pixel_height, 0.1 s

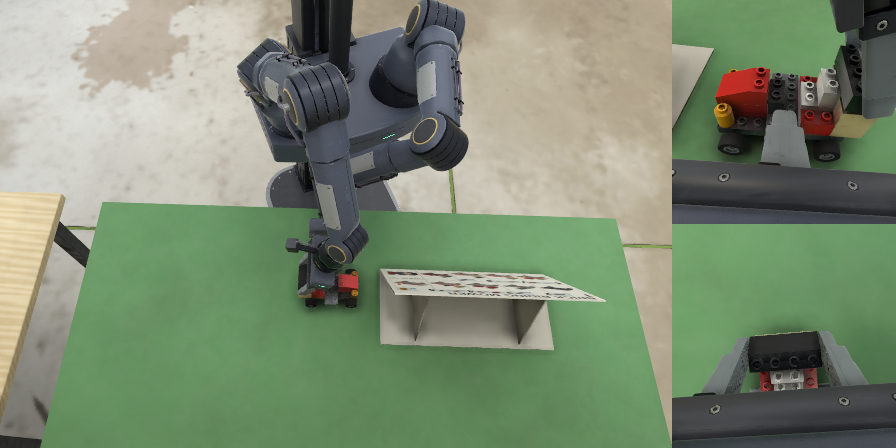R -42 1121 404, -41 91 0, 1 1 100, 63. L 23 1160 442, 0 46 -89, -100 0 0, 0. Base. Camera 1214, 3 90 44, 100 -3 0

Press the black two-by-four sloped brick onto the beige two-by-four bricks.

R304277081500500499490 L331267050502500500500 B500500500
